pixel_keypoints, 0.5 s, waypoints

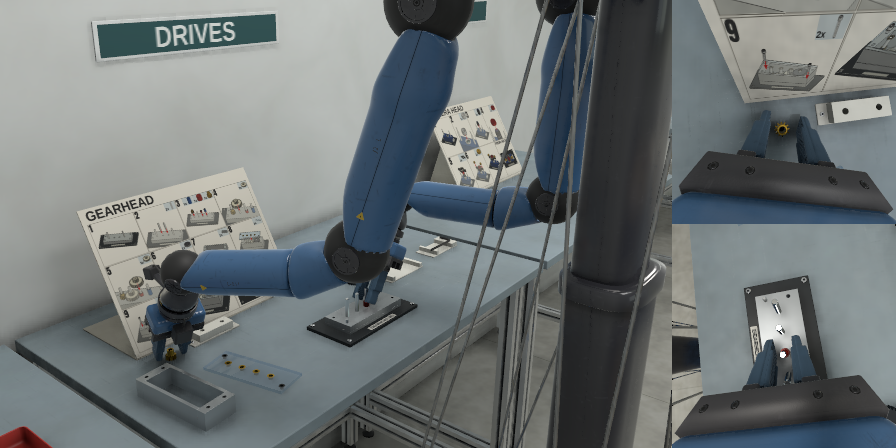R 61 150 1461, -32 94 -7, -76 -21 61, 23. L -313 234 1321, -26 69 68, 84 -18 51, 38. Base. Camera 677, -1 -94 -33

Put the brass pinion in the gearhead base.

R547490488 L341626500342680495326688505 B500500500
